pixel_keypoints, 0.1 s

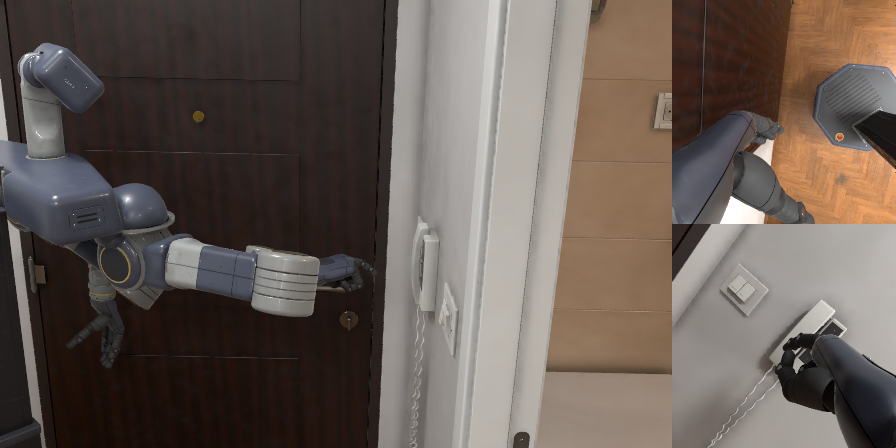R 39 148 1431, 52 72 47, 73 -66 21, 0, tips 33 78 94, 28 110 121, 6 40 64, -10 38 59, -22 37 55. L -581 307 1627, -51 83 -25, -50 -51 -70, 96, tips 15 12 123, 21 -106 124, 4 -106 125, -13 -107 122, -28 -104 102. Camera 1769, 2 -95 -30

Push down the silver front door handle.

R481538520498606522504597525t500500500i500500500m500500500r500500500l500500501 L285627500
